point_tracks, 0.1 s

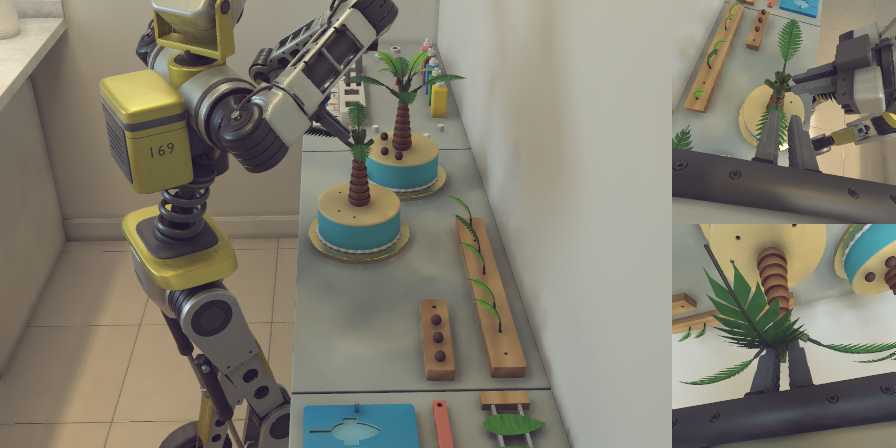R 15 -186 1686, 72 58 38, -1 -53 85, 10. L 37 -305 1730, 3 98 -21, -100 3 1, 11. Base. Camera 1001, -1 -84 -54
0: (299.6, 95.7, 1.641)
1: (342.6, 136.3, 1.674)
2: (342.3, 129.8, 1.699)
10: (350.4, 26.3, 1.755)
11: (345.0, 79.1, 1.730)
12: (359.6, 78.6, 1.730)
base: (0.000, 0.000, 0.000)

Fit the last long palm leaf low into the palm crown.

0: (299.1, 95.3, 1.641)
1: (342.1, 135.9, 1.673)
2: (341.8, 129.4, 1.699)
